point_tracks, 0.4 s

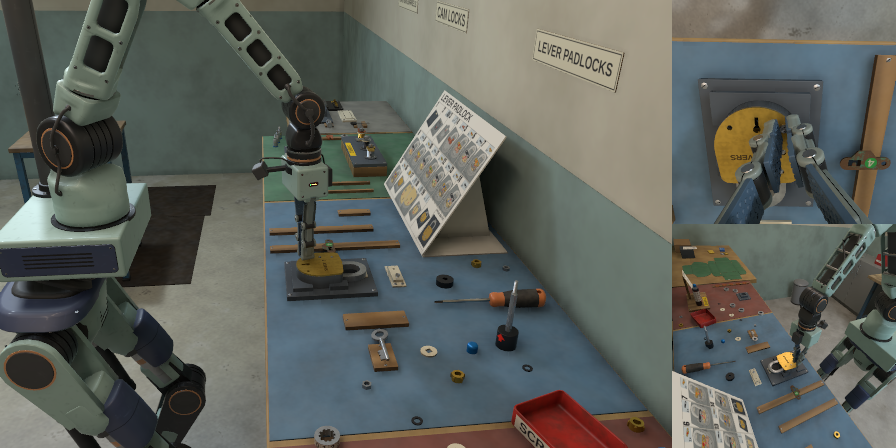R -60 47 1136, -1 90 43, -39 -40 83, 7. Base. Camera 590, 1 -90 -43
0: (303.7, 190.5, 1.084)
1: (307.2, 250.0, 1.124)
2: (302.4, 244.0, 1.147)
base: (0.000, 0.000, 0.000)

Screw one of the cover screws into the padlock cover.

0: (303.4, 190.4, 1.085)
1: (301.4, 249.5, 1.126)
2: (307.4, 244.1, 1.147)
